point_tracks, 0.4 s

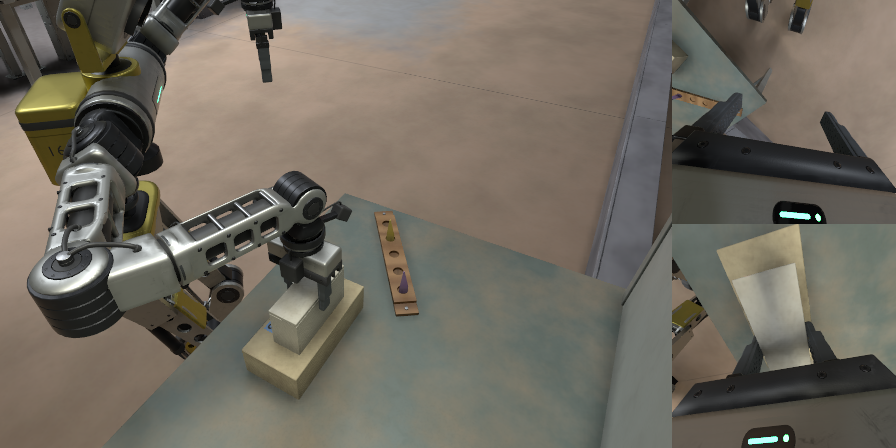R -47 120 776, 2 75 66, 85 33 -41, 54. L -156 -348 997, 2 76 65, -19 -64 75, 110. Base. Camera 728, -2 -76 -65
0: (302.5, 242.4, 0.697)
1: (289.8, 285.2, 0.791)
2: (325.6, 302.1, 0.761)
10: (256.5, 6.0, 0.918)
11: (261.9, 53.8, 1.045)
12: (266.1, 76.2, 0.948)
base: (0.000, 0.000, 0.000)

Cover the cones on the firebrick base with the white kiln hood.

0: (302.6, 243.0, 0.698)
1: (286.0, 284.0, 0.794)
2: (329.9, 304.3, 0.758)
10: (256.4, 6.0, 0.918)
11: (261.8, 53.7, 1.045)
12: (266.0, 76.2, 0.948)
